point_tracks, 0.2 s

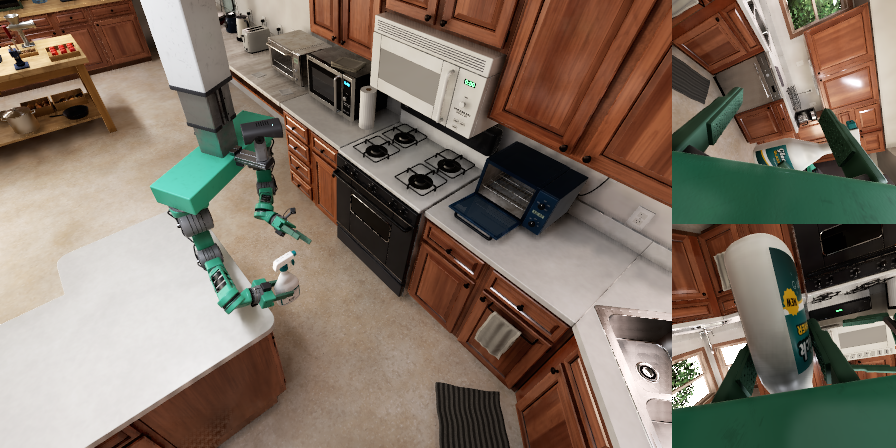R -194 258 1461, 78 -9 62, -54 -61 59, 57. L -142 64 1540, 77 49 -40, -34 -21 -92, 104. Base. Camera 1394, 0 -69 -72
0: (260.6, 292.6, 1.387)
1: (291.8, 293.1, 1.438)
2: (283.2, 279.6, 1.484)
10: (281.9, 224.1, 1.588)
11: (295.4, 235.3, 1.483)
12: (307.8, 240.3, 1.597)
base: (0.000, 0.000, 0.000)

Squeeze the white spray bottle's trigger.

0: (260.4, 292.5, 1.386)
1: (290.9, 291.8, 1.441)
2: (283.7, 280.6, 1.478)
10: (281.9, 224.1, 1.588)
11: (295.5, 235.3, 1.483)
12: (307.8, 240.3, 1.597)
base: (0.062, 0.022, 0.049)
